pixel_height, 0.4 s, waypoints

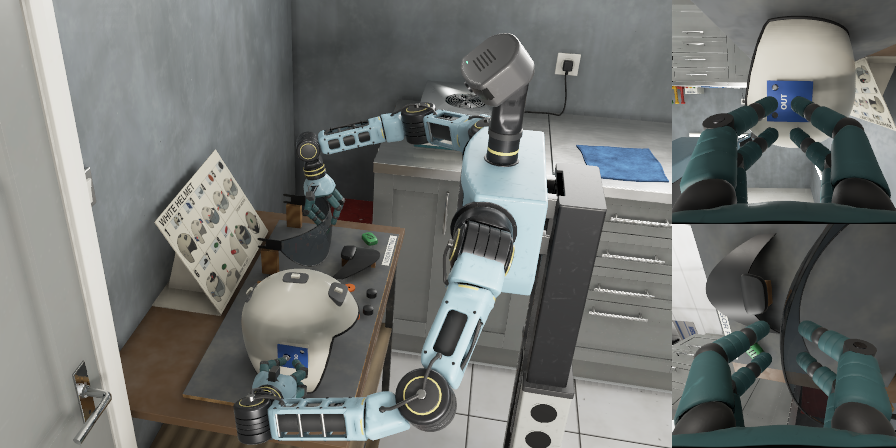R -15 1053 1769, 24 97 -5, -94 24 22, 26, tips 19 -21 131, 19 22 131, -19 21 131, -19 -21 131. L -89 1031 1118, 21 34 92, -98 0 22, 11, tips 19 14 131, 19 -14 131, -19 -14 131, -19 14 131. Base. Camera 1189, 0 52 85, 100 -1 0

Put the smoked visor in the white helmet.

R326217136500500500487t500507500i500493500m500493500r500507500 L287371157499501501501t500500499i500500500m500500501r500501500 B499500500
